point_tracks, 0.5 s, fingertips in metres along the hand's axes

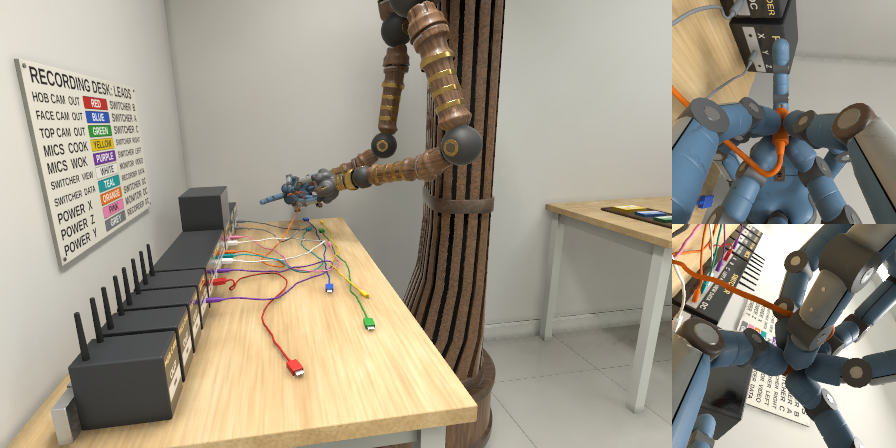R -173 -111 1548, -8 18 -98, -23 -96 -16, 6, tips 0 -10 162, 115 0 177, -1 16 162, -115 0 177. L -154 -122 1546, -90 16 40, -43 -50 -75, 9, tips 0 13 178, 17 0 176, 0 -16 176, -13 0 174. Base. Camera 436, -3 -97 -25
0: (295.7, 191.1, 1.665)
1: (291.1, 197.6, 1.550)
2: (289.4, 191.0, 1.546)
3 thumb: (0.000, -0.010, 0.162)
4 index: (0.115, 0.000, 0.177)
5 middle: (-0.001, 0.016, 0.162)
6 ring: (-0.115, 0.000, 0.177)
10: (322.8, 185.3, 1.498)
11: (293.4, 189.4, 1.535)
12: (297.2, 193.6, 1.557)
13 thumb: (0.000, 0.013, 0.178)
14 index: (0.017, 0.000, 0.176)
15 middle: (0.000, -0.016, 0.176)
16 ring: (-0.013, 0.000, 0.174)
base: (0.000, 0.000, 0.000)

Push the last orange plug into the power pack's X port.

0: (295.6, 191.0, 1.664)
1: (291.2, 198.2, 1.549)
2: (289.2, 190.3, 1.544)
3 thumb: (0.000, -0.013, 0.162)
5 middle: (0.000, 0.018, 0.162)
10: (322.9, 185.3, 1.498)
11: (294.2, 190.1, 1.539)
12: (296.8, 193.0, 1.554)
13 thumb: (0.000, 0.004, 0.173)
14 index: (0.009, 0.001, 0.171)
15 middle: (0.000, -0.007, 0.172)
16 ring: (-0.009, 0.000, 0.172)
